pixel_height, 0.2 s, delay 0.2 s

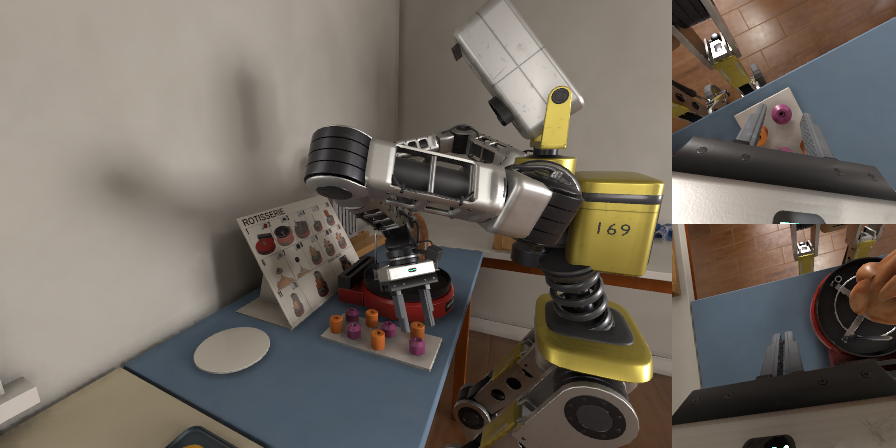R 234 218 1015, 45 87 -23, -47 1 -89, 5. L 154 358 580, 15 91 -38, -94 0 -35, 48. Base. Camera 435, -1 24 97, 100 3 0

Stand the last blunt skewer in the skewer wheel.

R420211228500558501495 L416322077 B500500500
